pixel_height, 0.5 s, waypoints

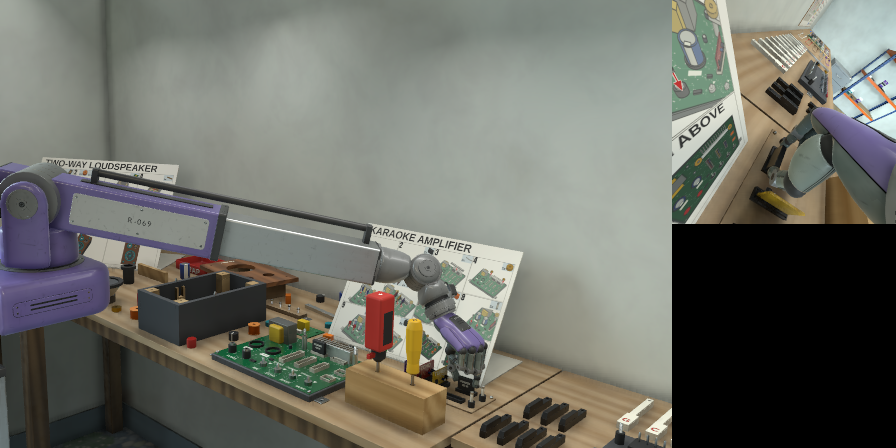R 280 610 1420, 0 100 0, 73 0 -68, 13, tips 15 24 122, 15 70 123, 7 35 85, -8 31 76, -18 32 68. Base. Camera 646, 1 21 98, 100 -3 0

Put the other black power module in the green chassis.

R465371048500500500487t502517494i503479495m500497493r500498493l502498492 B500500500
